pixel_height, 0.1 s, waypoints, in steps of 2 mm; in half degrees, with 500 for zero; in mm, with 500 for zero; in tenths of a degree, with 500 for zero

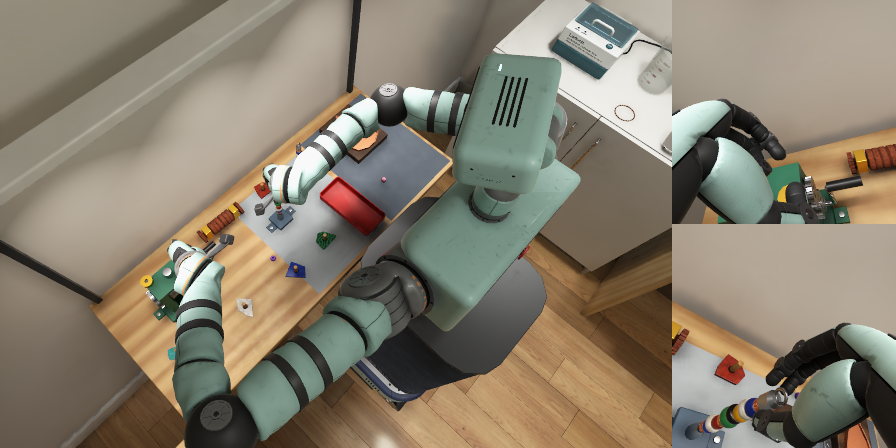R -118 974 523, 0 100 0, -43 0 90, 21, tips 13 23 104, 21 55 105, 5 58 105. L -271 917 338, 15 93 34, 92 0 -39, 14, tips 14 -21 90, 14 -58 92, 6 -36 62. Base. Camera 1970, 3 91 41, 100 -3 0

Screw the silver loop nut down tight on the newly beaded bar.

R275189498499426500499t499500500i499501500m500499500 L197250526500500500499t500500500i500500500m500500498 B501500500
